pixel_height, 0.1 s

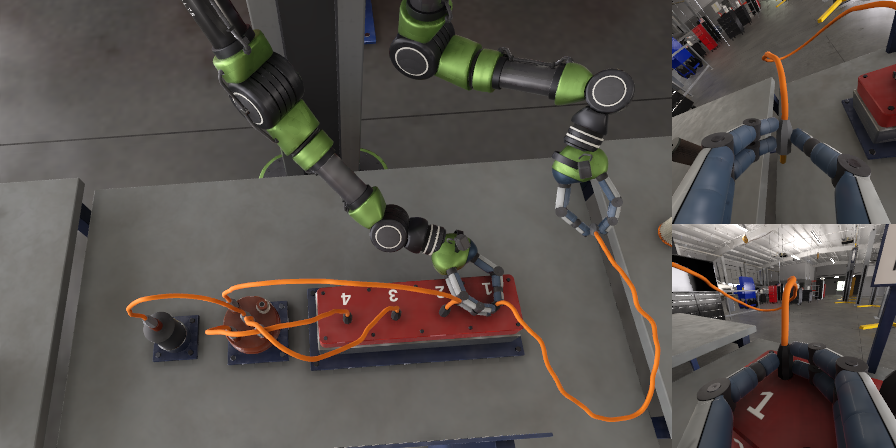R 265 907 243, 56 5 -83, -83 -7 -56, 10, tips 0 -13 143, 12 14 145, -12 14 145. L 445 838 364, 27 49 -83, -88 48 0, 12, tips 0 15 144, 12 -14 146, -12 -14 145. Base. Camera 1040, -2 91 41, 100 3 0

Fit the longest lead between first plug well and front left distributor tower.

R491302135501500501490t500524487i500480491m500479491 L593226202500500500488t500482492i500516493m500511496 B500500500
